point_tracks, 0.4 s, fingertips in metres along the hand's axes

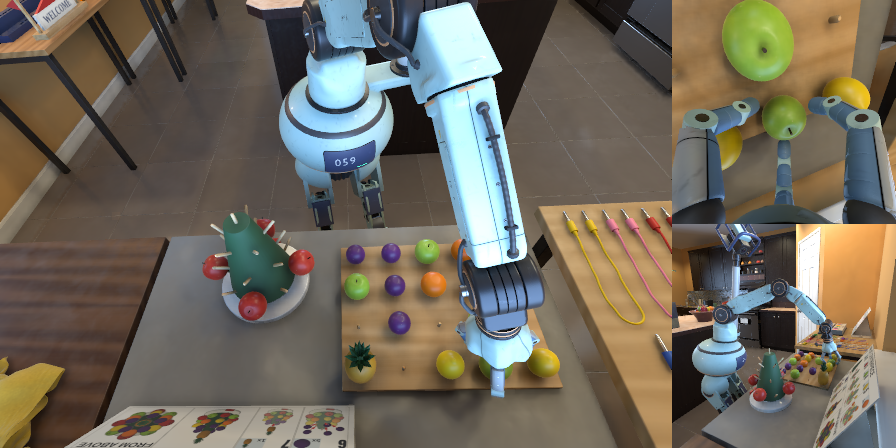R 280 240 568, 31 67 68, 65 37 -66, 64, tips 0 -40 146, 35 20 146, -35 20 146. Base. Camera 1426, -7 -60 -80
0: (496.3, 329.6, 0.487)
1: (472.2, 345.3, 0.596)
2: (519.3, 376.4, 0.541)
3 thumb: (0.000, -0.040, 0.146)
4 index: (0.035, 0.020, 0.146)
5 middle: (-0.035, 0.020, 0.146)
base: (0.000, 0.000, 0.000)

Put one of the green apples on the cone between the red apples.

0: (496.3, 329.5, 0.487)
1: (475.3, 347.4, 0.592)
2: (515.5, 373.9, 0.545)
3 thumb: (0.000, -0.033, 0.145)
4 index: (0.026, 0.014, 0.144)
5 middle: (-0.026, 0.015, 0.144)
